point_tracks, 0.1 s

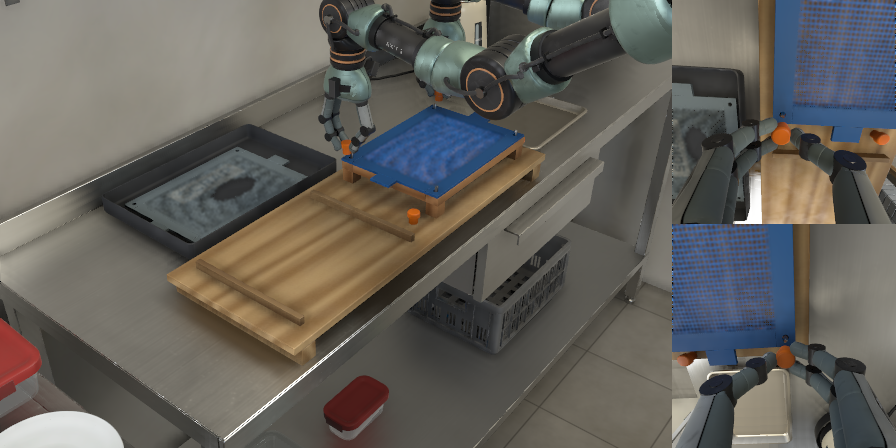R 209 -269 1649, 1 84 55, -76 -35 55, 12, tips 0 -15 145, 12 15 146, -12 12 146. L 21 -145 1464, 1 83 55, 76 35 -54, 11, tips 0 14 145, 12 -15 147, -12 -14 147. Base. Camera 1715, -1 -83 -55
0: (443.2, 30.5, 1.583)
1: (446.3, 90.5, 1.640)
2: (433.1, 86.4, 1.657)
3: (0.000, -0.015, 0.145)
4: (0.012, 0.015, 0.146)
5: (-0.012, 0.012, 0.146)
10: (346.6, 78.0, 1.397)
11: (353.5, 143.6, 1.455)
12: (339.9, 138.4, 1.472)
13: (0.000, 0.014, 0.145)
14: (0.012, -0.015, 0.147)
15: (-0.012, -0.014, 0.147)
base: (0.000, 0.000, 0.000)

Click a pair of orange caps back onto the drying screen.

0: (442.6, 30.6, 1.581)
1: (443.2, 89.9, 1.641)
2: (434.9, 87.3, 1.652)
3: (0.000, -0.005, 0.141)
4: (0.012, 0.007, 0.143)
5: (-0.012, 0.004, 0.143)
10: (348.1, 77.6, 1.399)
11: (352.5, 142.2, 1.460)
12: (343.8, 138.8, 1.471)
13: (0.000, -0.003, 0.138)
14: (0.012, -0.002, 0.142)
15: (-0.012, -0.001, 0.141)
